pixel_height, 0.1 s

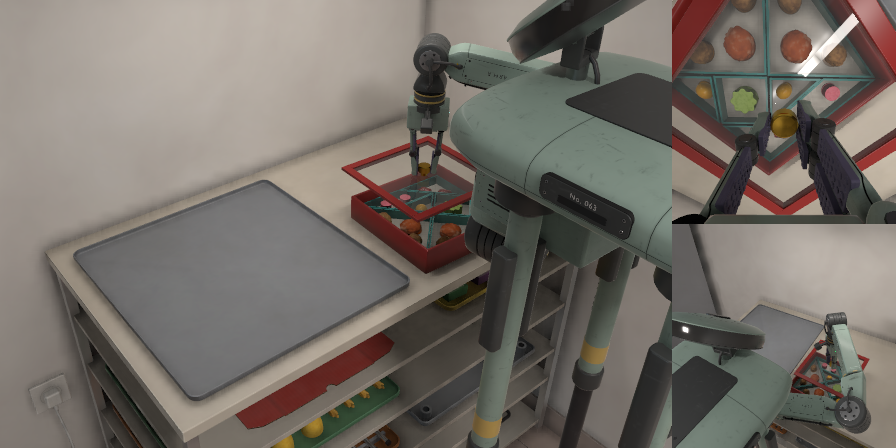R 185 733 1332, 0 100 1, -99 0 16, 26. Base. Camera 868, 0 55 83, 100 1 0

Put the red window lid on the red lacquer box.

R432175120499501500490 B500500500
